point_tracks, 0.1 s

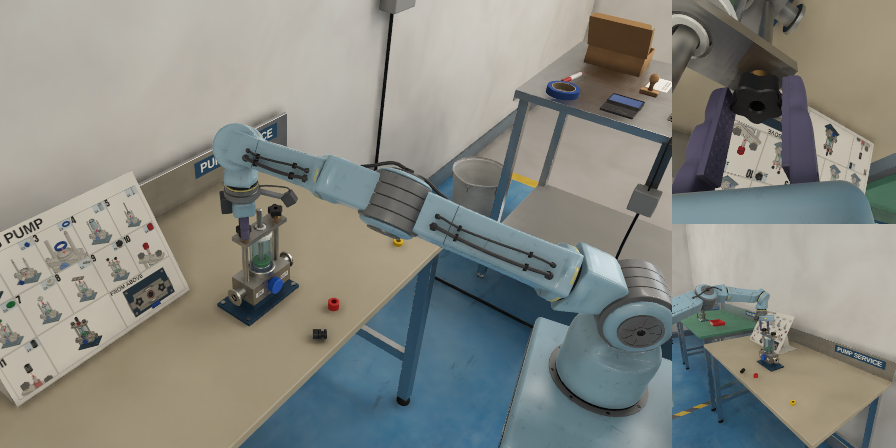R -184 17 1212, -4 81 59, 23 58 -78, 32. Base. Camera 1752, 5 -80 -59
0: (240.7, 180.5, 1.142)
1: (242.3, 223.8, 1.233)
2: (245.3, 238.9, 1.192)
base: (0.000, 0.000, 0.000)

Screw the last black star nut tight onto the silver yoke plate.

0: (240.3, 180.6, 1.142)
1: (241.7, 222.4, 1.236)
2: (245.3, 240.5, 1.188)
